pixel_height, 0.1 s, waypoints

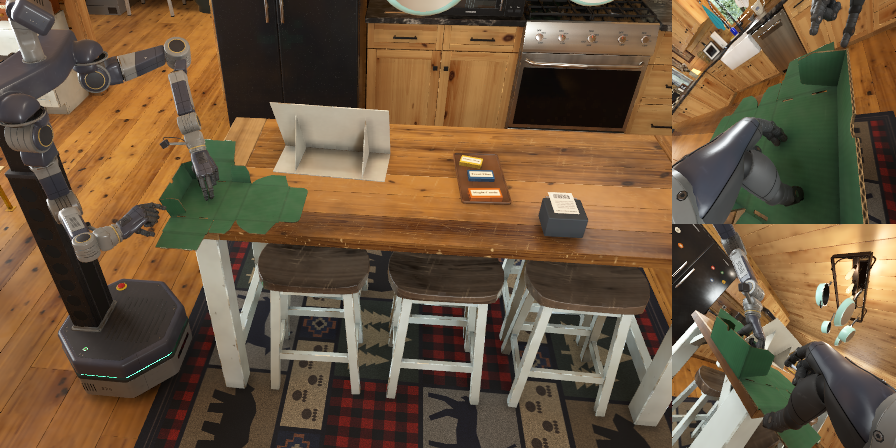R -591 1116 1428, 56 63 55, 44 -78 44, 53, tips 15 0 125, 15 93 125, 6 43 74, -10 40 66, -21 39 59. L -483 1153 1650, 1 100 0, -47 1 89, 72, tips 15 -4 125, 24 -90 125, 6 -91 125, -10 -40 66, -22 -39 60. Base. Camera 1170, -1 62 78, 100 2 0

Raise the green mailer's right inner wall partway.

R156230028501512500499t500501500i500500500m500500499r500500499l499500499 L204192004500500501499t502494500i500500500m500489501r500500500l500500500 B500500500
